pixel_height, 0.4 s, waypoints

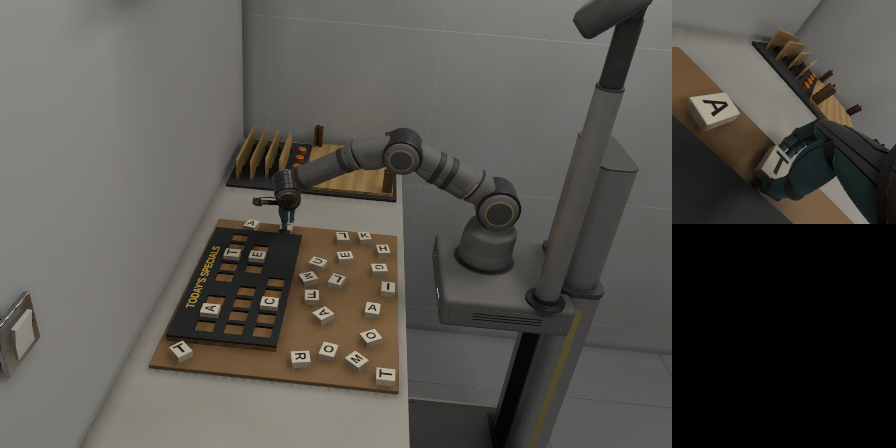R -81 909 1477, 0 100 0, 10 0 99, 37, tips 12 14 105, 18 63 106, 3 64 105. Base. Camera 939, 3 52 86, 100 -6 0

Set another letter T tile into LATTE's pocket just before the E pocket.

R282216065500488500482t503532491i499481495m501488497 B500500500
